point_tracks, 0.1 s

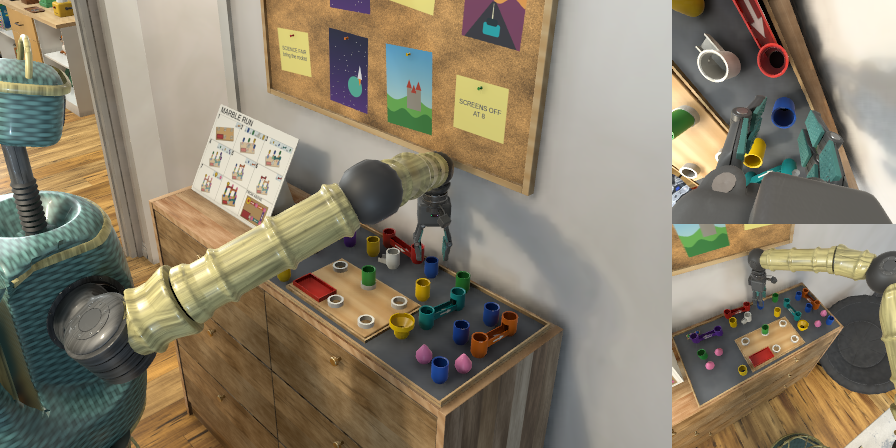R 248 68 1774, 3 87 49, 100 0 -6, 55. Base. Camera 1026, -3 -87 -49
0: (432.9, 208.4, 1.716)
1: (416.3, 249.2, 1.777)
2: (445.6, 249.4, 1.772)
base: (0.000, 0.000, 0.000)

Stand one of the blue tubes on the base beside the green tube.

0: (432.8, 214.9, 1.724)
1: (416.2, 255.3, 1.785)
2: (445.5, 255.5, 1.780)
